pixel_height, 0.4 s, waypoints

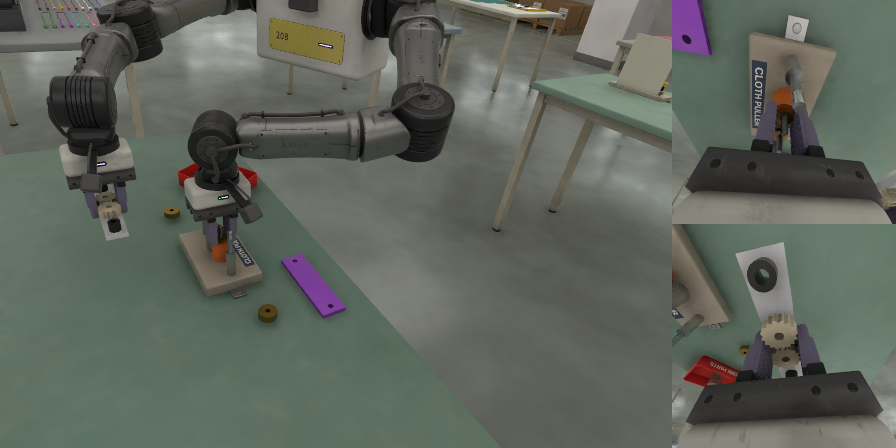R -340 421 638, 0 100 0, -86 0 -51, 32. L -158 463 641, 0 100 0, -86 0 -51, 21. Base. Camera 539, 5 55 83, 100 -9 0

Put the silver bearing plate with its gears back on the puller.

R107203119500500500468 L220232075500500500512 B500500500
